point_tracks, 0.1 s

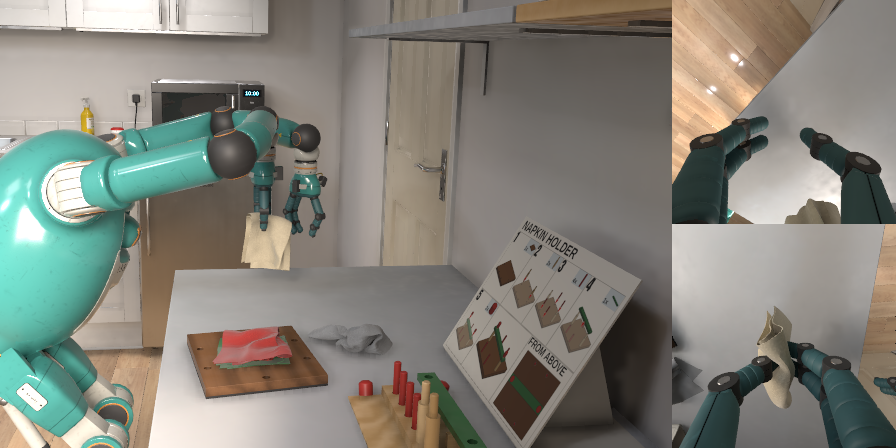R -169 -3 1767, -2 97 23, -15 -23 96, 0, tips 0 -10 146, 12 4 146, -12 6 148. L -81 13 1945, -3 97 23, 77 16 -61, 34, tips 0 26 145, 12 -25 146, -12 -25 146. Base. Camera 559, 3 -98 -22
0: (262.1, 170.9, 1.740)
1: (262.6, 222.8, 1.757)
2: (262.2, 220.8, 1.777)
3: (0.000, -0.010, 0.146)
4: (0.012, 0.004, 0.146)
5: (-0.012, 0.006, 0.148)
10: (304.3, 182.1, 1.918)
11: (311.4, 230.0, 1.928)
12: (295.6, 226.4, 1.961)
13: (0.000, 0.026, 0.145)
14: (0.012, -0.025, 0.146)
15: (-0.012, -0.025, 0.146)
base: (0.000, 0.000, 0.000)

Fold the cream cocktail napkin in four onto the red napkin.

0: (260.4, 168.6, 1.703)
1: (260.9, 221.6, 1.720)
2: (260.2, 219.7, 1.739)
3: (0.000, 0.009, 0.136)
4: (0.012, -0.008, 0.140)
5: (-0.012, -0.011, 0.140)
10: (304.4, 182.0, 1.918)
11: (311.6, 229.8, 1.929)
12: (295.6, 226.2, 1.962)
13: (0.000, 0.027, 0.145)
